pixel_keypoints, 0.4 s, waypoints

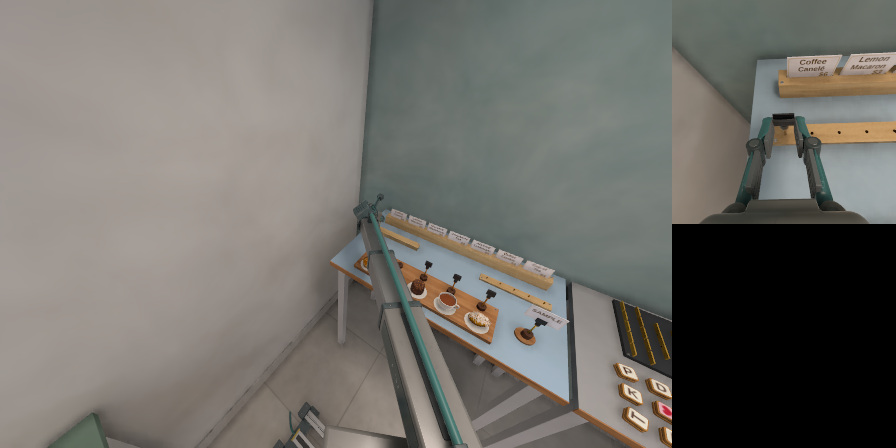R 226 -30 1161, 47 12 87, 79 38 -48, 25. Base. Camera 795, 0 -79 -62

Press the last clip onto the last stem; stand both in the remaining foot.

R535488510540491504544493514 B500500500
